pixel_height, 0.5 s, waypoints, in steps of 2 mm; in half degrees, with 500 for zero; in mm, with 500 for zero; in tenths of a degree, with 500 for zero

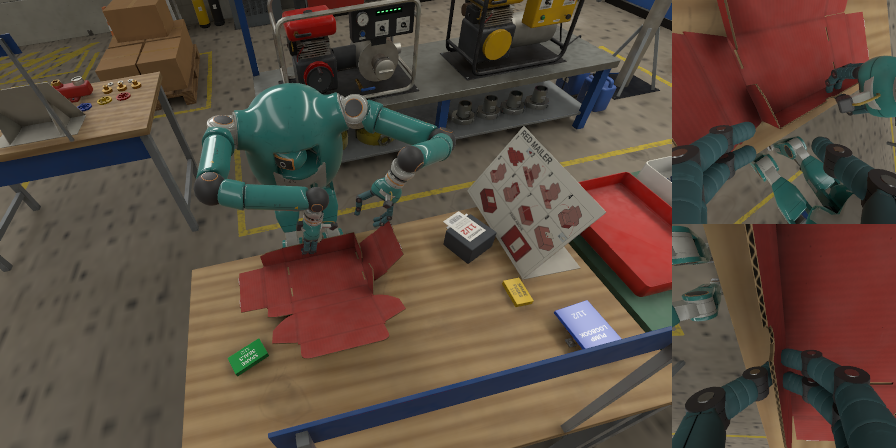R -174 956 778, -26 97 3, 19 8 -98, 0, tips 0 -10 144, 12 4 145, -12 4 145. L 33 841 801, -52 85 -7, -85 -50 19, 50, tips 0 34 146, 12 -33 147, -12 -33 146. Base. Camera 1812, -6 73 68, 100 8 0

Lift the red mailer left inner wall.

R306249423500500500500t500522488i500485493m500486493 L350219478485589500500t500500500m500500500 B500500500
